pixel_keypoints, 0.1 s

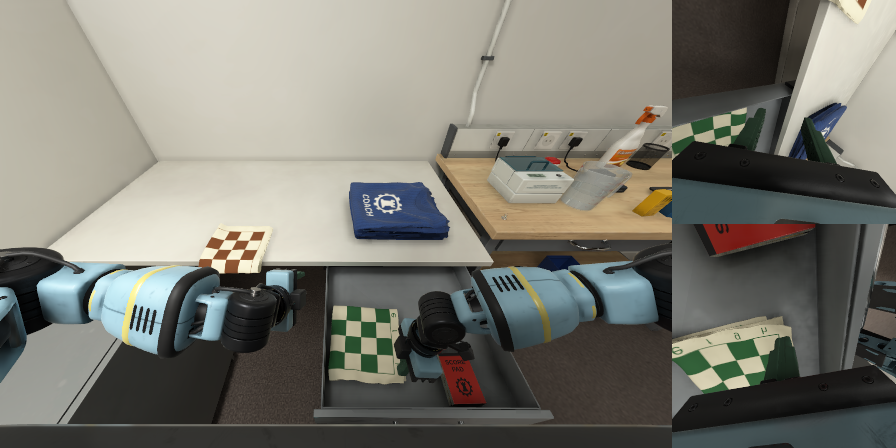R 158 343 529, -17 82 55, 2 56 -83, 0. L -89 154 543, 20 5 98, 0 -100 5, 51. Base. Head 0 42. Camera 1416, 0 -74 -67

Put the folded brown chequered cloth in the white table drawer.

R585665483565698491568717480 L440614500463571500462615500 B500500500 E499500
